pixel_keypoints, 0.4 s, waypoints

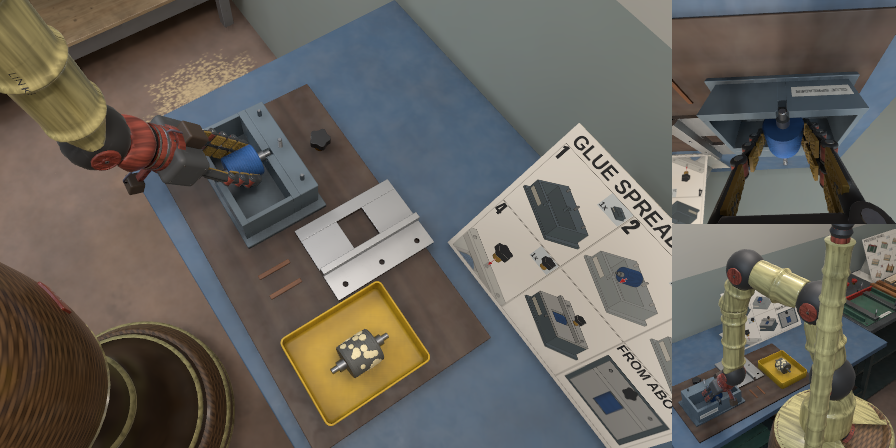R -162 -102 844, 48 2 88, -53 -79 30, 55. Camera 832, 4 -38 -92

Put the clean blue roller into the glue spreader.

R356400514415435514398394510
